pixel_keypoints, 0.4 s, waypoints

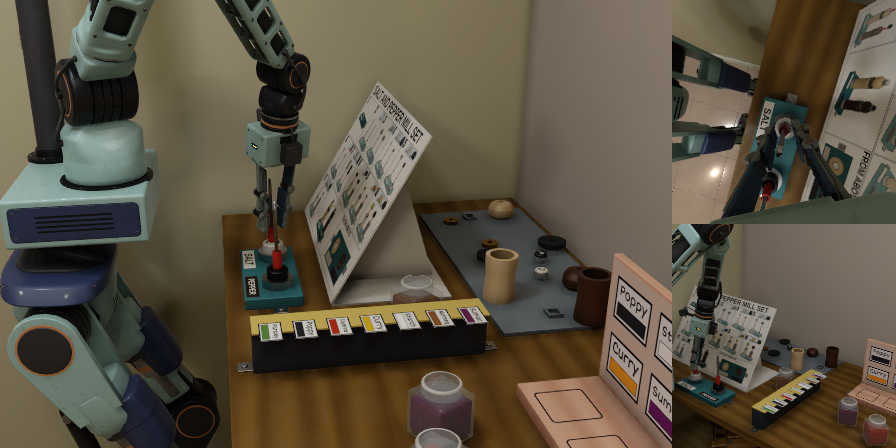R -115 -12 1415, -11 85 51, 78 -24 57, 28. Base. Camera 599, -1 -93 -36

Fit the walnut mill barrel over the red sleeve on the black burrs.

R444305465418407462461394475 B500500500
